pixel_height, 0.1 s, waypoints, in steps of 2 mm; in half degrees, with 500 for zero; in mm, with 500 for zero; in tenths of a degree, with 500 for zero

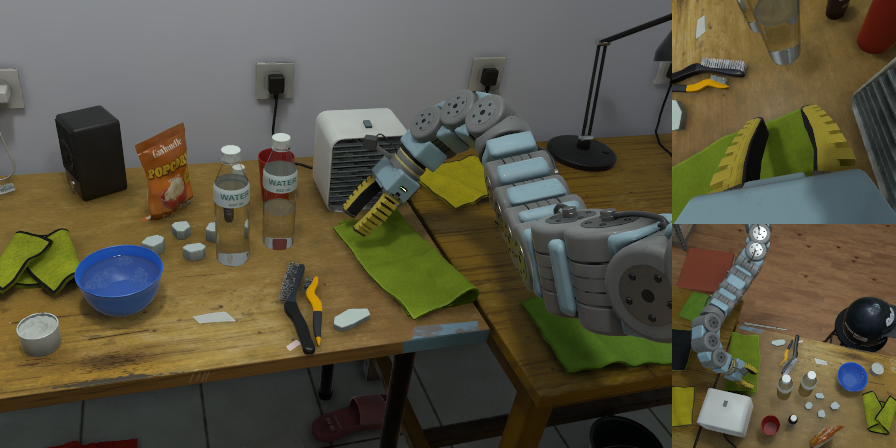R 85 672 1013, -61 77 -18, -29 0 96, 47. Base. Camera 1471, 4 56 83, 100 -7 0

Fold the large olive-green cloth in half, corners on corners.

R348218398501489497499 B500500500
